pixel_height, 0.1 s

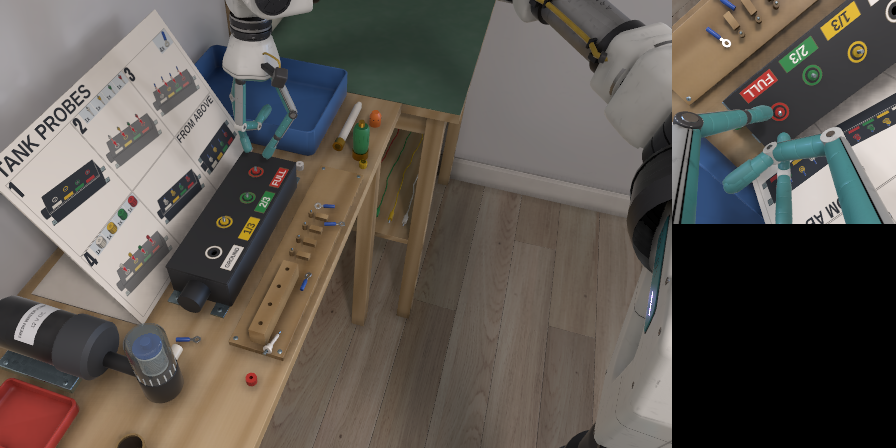R -129 635 748, -6 99 -12, -99 -7 -8, 44, tips 0 -20 199, -39 -23 134, -17 10 200. Base. Camera 741, 1 73 68, 100 -1 0

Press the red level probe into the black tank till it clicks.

R252148112513500493501t500500500i500500499m500500500 B500500500
